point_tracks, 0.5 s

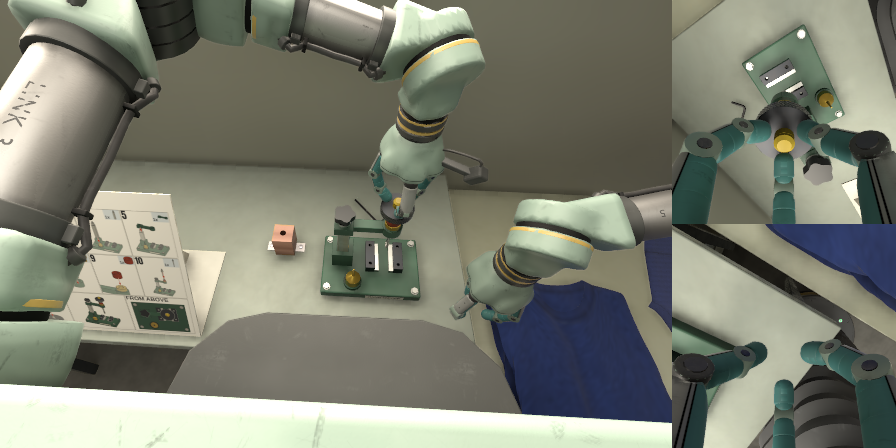R 241 143 553, -1 56 83, -7 83 -56, 34, tips 0 -25 147, 22 12 147, -21 12 147. L 106 -39 525, 0 56 83, -6 83 -56, 26, tips 0 21 147, 18 -11 147, -18 -11 146. Base. Head 3 56. Camera 647, 0 -55 -83
0: (503.3, 276.0, 0.453)
1: (469.8, 289.9, 0.568)
2: (475.1, 319.6, 0.538)
3: (0.000, -0.025, 0.147)
4: (0.022, 0.012, 0.147)
5: (-0.021, 0.012, 0.147)
10: (413.0, 144.7, 0.426)
11: (398.9, 210.7, 0.512)
12: (397.5, 189.0, 0.538)
13: (0.000, 0.021, 0.147)
14: (0.018, -0.011, 0.147)
15: (-0.018, -0.011, 0.146)
base: (0.000, 0.000, 0.000)
head: (0.051, 0.978)

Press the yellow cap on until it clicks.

0: (503.4, 276.1, 0.453)
1: (469.8, 290.0, 0.568)
2: (475.1, 319.8, 0.538)
5: (-0.022, 0.013, 0.147)
10: (415.0, 136.3, 0.403)
11: (399.5, 216.6, 0.479)
12: (398.5, 176.0, 0.525)
13: (0.000, 0.044, 0.147)
14: (0.037, -0.022, 0.147)
15: (-0.037, -0.022, 0.147)
